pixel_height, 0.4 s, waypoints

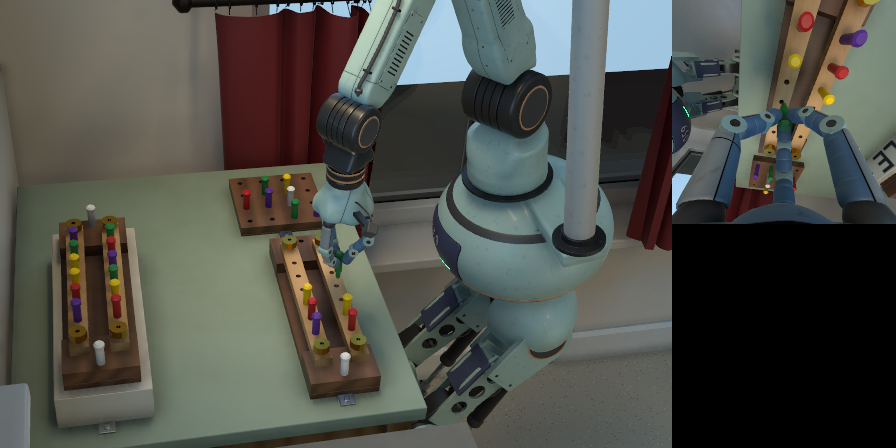R 61 1033 1333, 0 100 1, -100 0 6, 7, tips 0 -11 146, 10 6 146, -10 6 147. Base. Camera 1155, 3 59 81, 100 -5 0

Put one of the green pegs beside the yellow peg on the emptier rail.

R342268116499499500493t500513493i484490489m517491489 B500500500
